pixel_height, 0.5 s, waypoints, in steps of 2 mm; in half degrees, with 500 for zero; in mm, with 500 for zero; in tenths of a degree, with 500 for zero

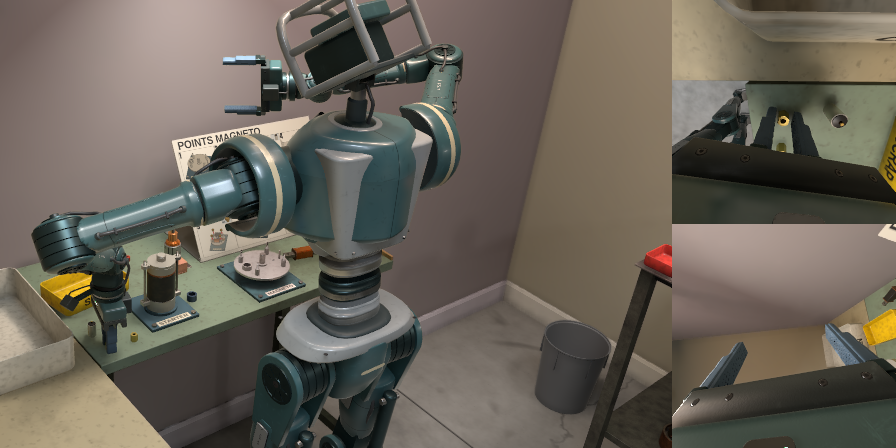R -183 594 1792, -99 7 -9, 6 99 15, 110. L -369 1059 1407, 0 100 0, -47 0 88, 22. Base. Camera 1891, 5 46 89, 99 -11 0

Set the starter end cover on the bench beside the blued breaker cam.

R205128609529459475500 L109342416500500500500 B500500500
